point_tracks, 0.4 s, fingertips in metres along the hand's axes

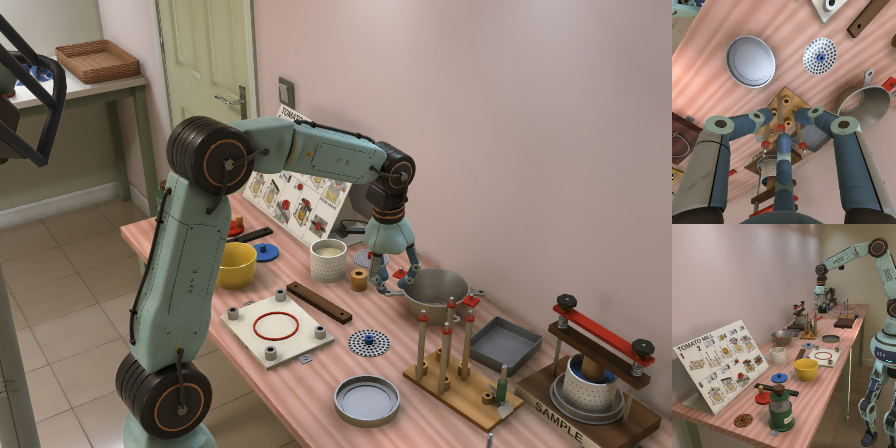R 104 111 1415, 5 84 54, 61 -46 65, 30, tips 0 -23 146, 20 11 147, -20 11 147. Base. Camera 1043, 0 -87 -49
0: (387.8, 228.5, 1.350)
1: (381.2, 286.8, 1.399)
2: (395.6, 273.8, 1.431)
3 thumb: (0.000, -0.023, 0.146)
4 index: (0.020, 0.011, 0.147)
5 middle: (-0.020, 0.011, 0.147)
base: (0.000, 0.000, 0.000)

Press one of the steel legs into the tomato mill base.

0: (422.4, 237.0, 1.354)
1: (412.4, 296.4, 1.396)
2: (426.2, 284.4, 1.430)
4 index: (0.020, 0.012, 0.147)
5 middle: (-0.020, 0.012, 0.147)
